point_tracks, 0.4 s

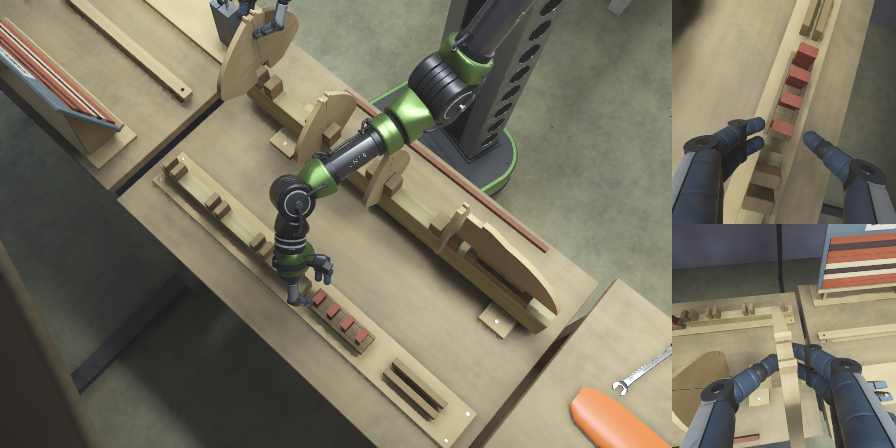R -164 -390 1299, -49 66 57, -70 -69 19, 6, tips 0 -12 144, 12 11 146, -12 12 146. L -44 134 1343, 32 57 76, -48 79 -39, 41, tips 0 29 146, 12 -29 147, -12 -29 147. Base. Camera 1424, -1 -34 -94
0: (279.2, -25.4, 1.230)
1: (257.0, 31.4, 1.297)
2: (248.2, 23.2, 1.301)
3: (0.000, -0.012, 0.144)
4: (0.012, 0.011, 0.146)
5: (-0.012, 0.012, 0.146)
10: (292.3, 257.3, 1.252)
11: (306.3, 300.6, 1.331)
12: (320.9, 276.1, 1.355)
13: (0.000, 0.029, 0.146)
14: (0.012, -0.029, 0.147)
15: (-0.012, -0.029, 0.147)
base: (0.000, 0.000, 0.000)

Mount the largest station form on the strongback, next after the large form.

0: (281.5, -27.5, 1.238)
1: (258.7, 28.0, 1.306)
2: (251.9, 21.7, 1.310)
3: (0.000, 0.009, 0.134)
4: (0.012, -0.007, 0.138)
5: (-0.012, -0.004, 0.139)
10: (292.1, 257.7, 1.252)
11: (306.1, 300.8, 1.331)
12: (320.6, 276.5, 1.355)
13: (0.000, 0.030, 0.146)
14: (0.012, -0.028, 0.147)
15: (-0.012, -0.028, 0.147)
base: (0.000, 0.000, -0.001)
